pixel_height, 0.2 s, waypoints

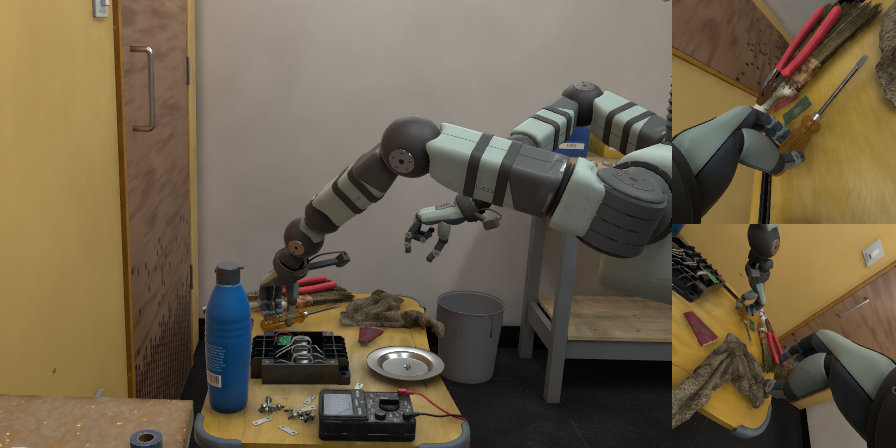R 178 429 1421, -30 95 7, -94 -31 15, 19, tips 13 17 105, 13 61 105, 6 36 62, -9 34 55. L -82 543 1340, 3 100 -5, 57 -6 -82, 20, tips 14 -22 105, 17 -55 105, 4 -55 105, -10 -54 103. Camera 566, 1 26 97, 100 -3 0

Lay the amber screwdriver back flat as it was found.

R419251137500500500499t500500500i500500500m500500500r500500500 L280316023487509492485t500479493i500511497m499504498r500504499
